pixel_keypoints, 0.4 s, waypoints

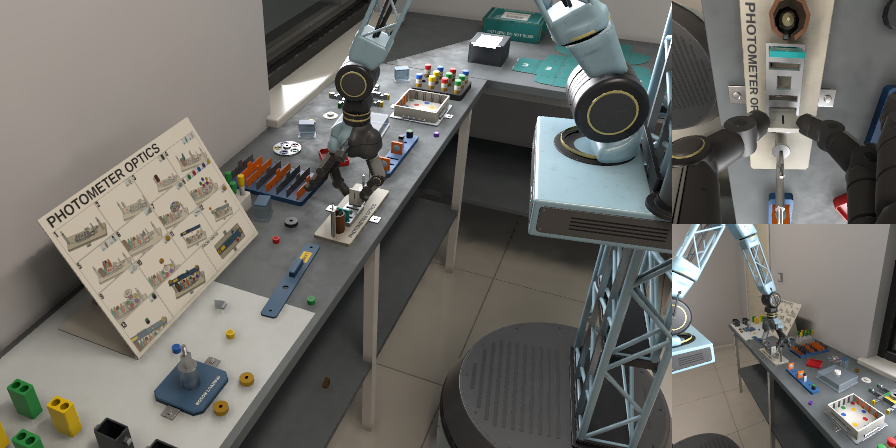R 43 -80 1540, -1 81 59, -90 -26 34, 24, tips 0 -26 176, 30 102 174, 0 22 178, -30 94 177. Base. Camera 888, -1 -82 -58

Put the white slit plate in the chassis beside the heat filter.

R519384503523454505512449501t500511496i500506496m500483494r500501499 B500500500
